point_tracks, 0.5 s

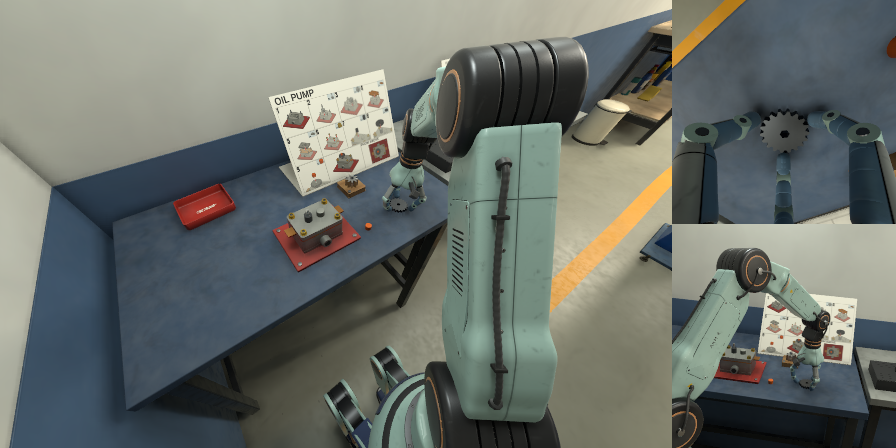R 198 -66 769, -1 65 76, -87 -38 32, 61, tips 0 -38 146, 34 19 146, -33 19 146. Camera 554, 0 -65 -76
0: (406.9, 170.7, 0.678)
1: (410.7, 206.5, 0.756)
2: (386.1, 197.5, 0.782)
3: (0.000, -0.038, 0.146)
4: (0.034, 0.019, 0.146)
5: (-0.033, 0.019, 0.146)

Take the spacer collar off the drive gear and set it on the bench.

0: (401.4, 161.7, 0.643)
1: (406.2, 200.3, 0.721)
2: (380.1, 190.9, 0.747)
3: (0.000, -0.040, 0.146)
4: (0.034, 0.019, 0.147)
5: (-0.034, 0.019, 0.147)
